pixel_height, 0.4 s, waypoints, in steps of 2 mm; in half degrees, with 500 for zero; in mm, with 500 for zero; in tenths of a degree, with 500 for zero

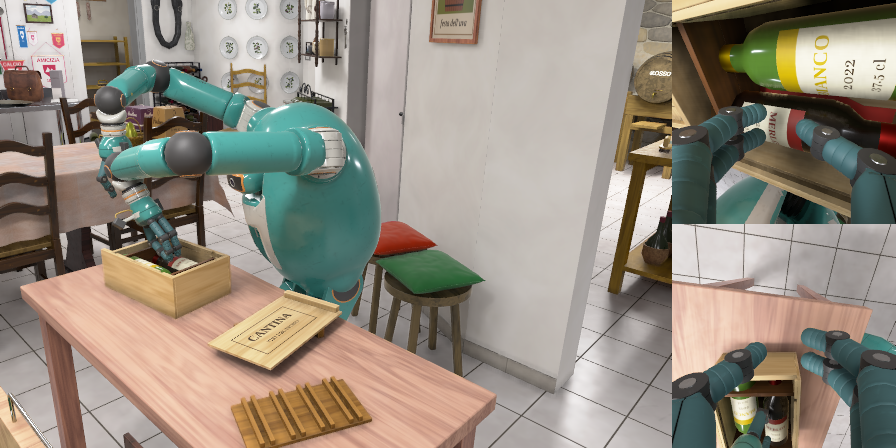R -563 403 1407, 0 100 2, 55 -1 83, 28, tips 0 -23 146, 12 22 146, -12 22 147. L -392 510 1229, 46 87 -16, -61 44 67, 24, tips 0 19 144, 12 -22 147, -12 -23 146. Base. Camera 1441, 1 33 95, 100 -3 0

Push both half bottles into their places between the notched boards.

R120189519500500500501t500500500i500500500m500500500 L167253466500500500511t500511503i500500500m500500500 B500500500
